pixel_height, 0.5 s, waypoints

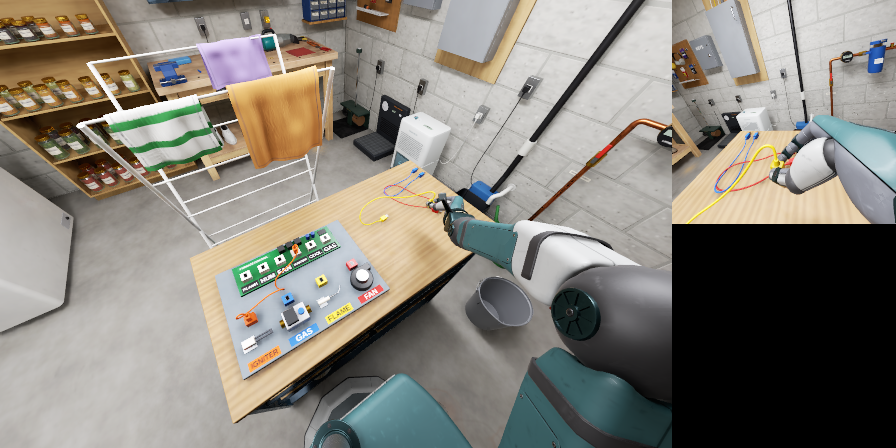R 319 542 513, -40 60 69, 87 2 49, 1, tips 15 36 124, 16 59 125, 7 45 63. Base. Head 58 52. Camera 684, 0 79 62, 100 0 0

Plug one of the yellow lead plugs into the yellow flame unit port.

R433202141501501500499t501504499i501494498m500500500 B500500500 E499500
